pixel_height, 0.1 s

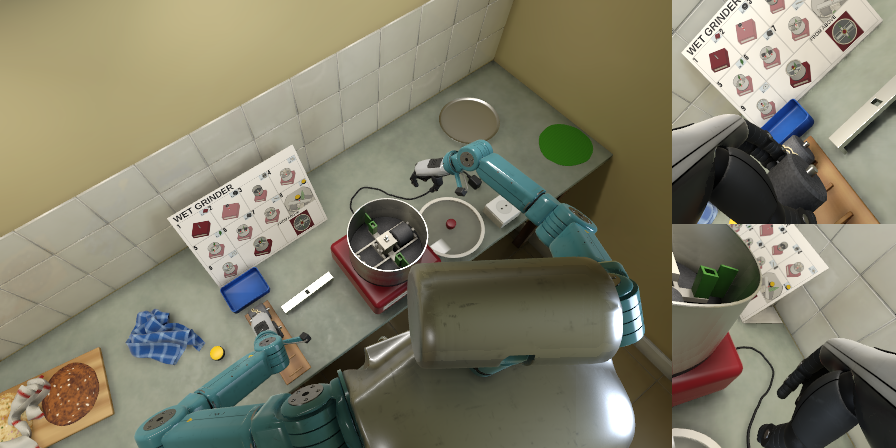R 193 1098 663, 0 100 0, -91 0 42, 20, tips 15 23 124, 15 71 126, 6 43 75. L -260 1181 254, 0 100 0, 58 0 -81, 49, tips 16 -13 124, 21 -77 126, 4 -77 126. Base. Camera 1289, -6 89 44, 100 7 0

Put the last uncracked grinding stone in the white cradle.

R423185191500500500501t500500500i500500500m500500500 L276323138500500500485t502472494i499518496m500511497 B500500500
